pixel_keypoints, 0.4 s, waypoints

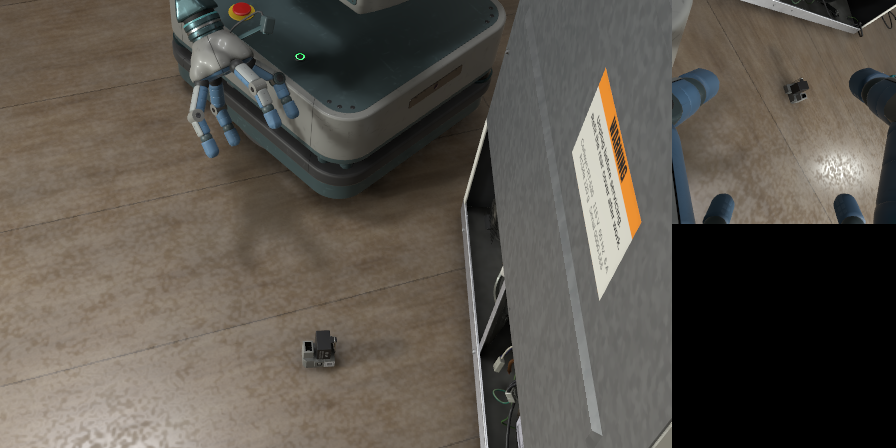R -135 -154 1519, 42 90 14, -77 43 -47, 137, tips 0 -78 158, 78 0 158, 0 78 158, -78 0 158. Camera 1376, 7 -61 -79

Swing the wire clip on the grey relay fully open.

R381311481437391492390438484t500520500i483500500m500483500r517500500
